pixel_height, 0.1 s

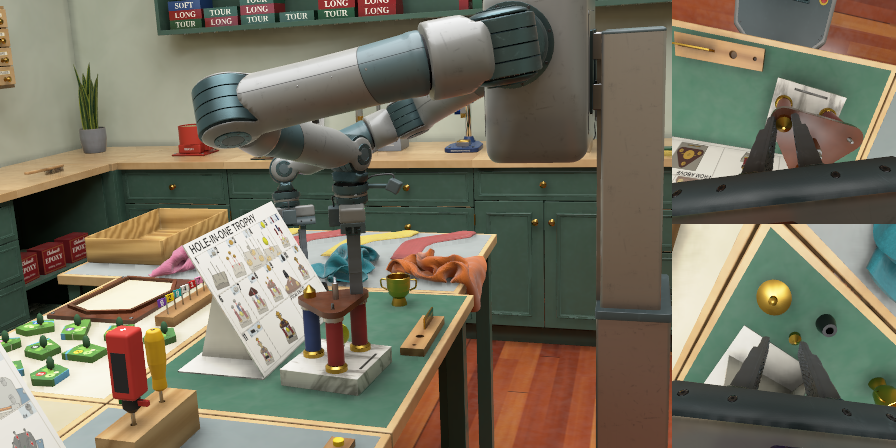R -140 568 1994, 3 98 -19, 98 0 18, 45. L 11 476 1562, 0 100 0, -1 0 -100, 24. Base. Camera 642, -1 22 98, 100 6 0

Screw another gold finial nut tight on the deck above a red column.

R294274070 L355285165500501500476 B500500500
